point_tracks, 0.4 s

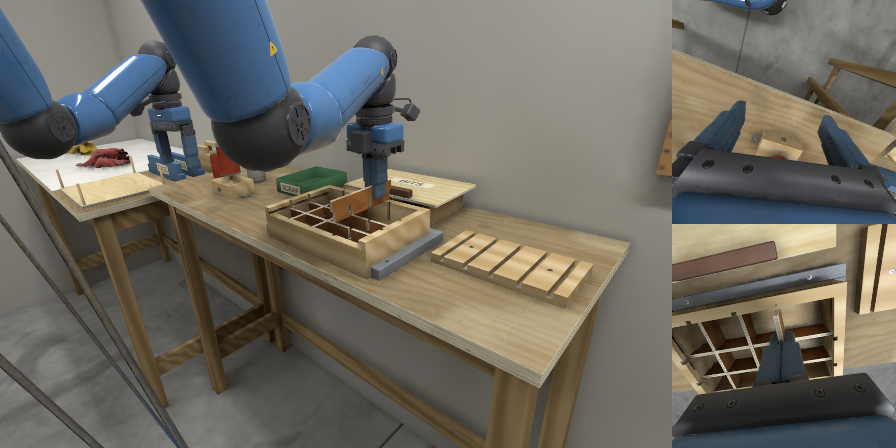R 74 -63 715, 6 92 38, 70 23 -68, 5. L -377 -153 921, 6 92 38, -83 -17 54, 94. Base. Camera 1172, -6 -92 -38
0: (373.2, 123.6, 0.669)
1: (369.5, 188.0, 0.724)
2: (380.0, 190.4, 0.706)
10: (166.9, 107.5, 0.875)
11: (164.4, 157.4, 0.952)
12: (193.1, 161.3, 0.891)
base: (0.000, 0.000, 0.000)

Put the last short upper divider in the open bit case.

0: (373.3, 125.5, 0.670)
1: (370.6, 190.0, 0.723)
2: (378.9, 191.9, 0.709)
10: (166.8, 107.6, 0.875)
11: (164.3, 157.4, 0.952)
12: (193.1, 161.3, 0.891)
